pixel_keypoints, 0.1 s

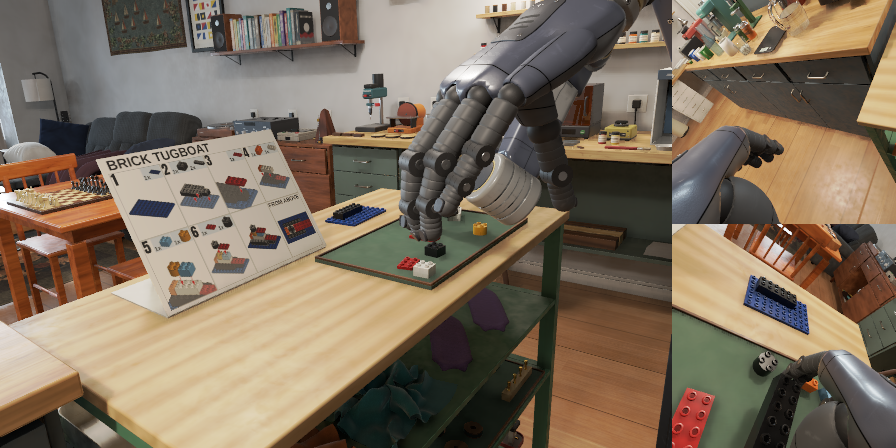R 241 -46 1242, 6 95 29, -56 -21 80, 91, tips 15 -5 124, 24 101 125, 6 101 126, -10 40 60, -21 40 54. L 111 -13 373, 6 96 29, 96 -13 23, 96, tips 15 12 123, 21 -106 124, 4 -106 125, -13 -107 122, -28 -104 102. Base. Camera 396, -6 -96 -29

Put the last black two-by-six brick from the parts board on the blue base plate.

R598392502613472506584462497t500516502i499490502m500493500r500500498l500500498 L659203500 B500500500
